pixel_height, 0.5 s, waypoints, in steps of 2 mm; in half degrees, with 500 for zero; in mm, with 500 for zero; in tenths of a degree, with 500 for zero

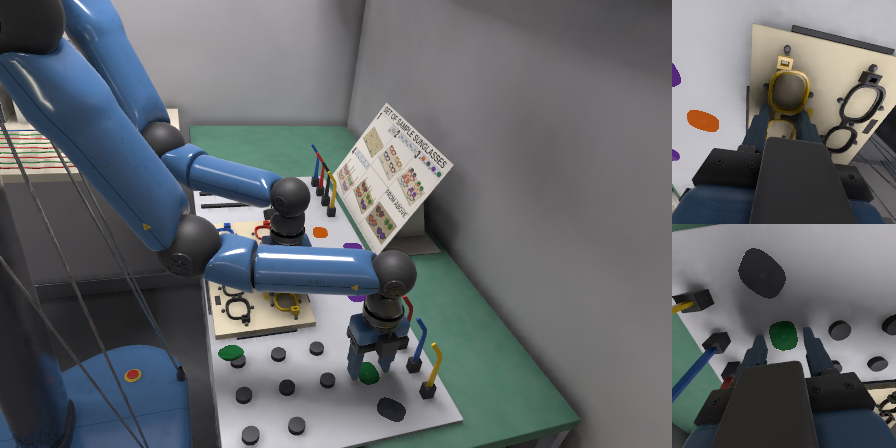R 148 671 564, 0 100 1, -93 0 -37, 53. L -30 661 749, 0 100 0, -95 0 -30, 40. Base. Camera 1503, 7 54 84, 99 -13 0

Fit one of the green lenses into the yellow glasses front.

R367370409500500500500 L282288417500500500490 B500500500
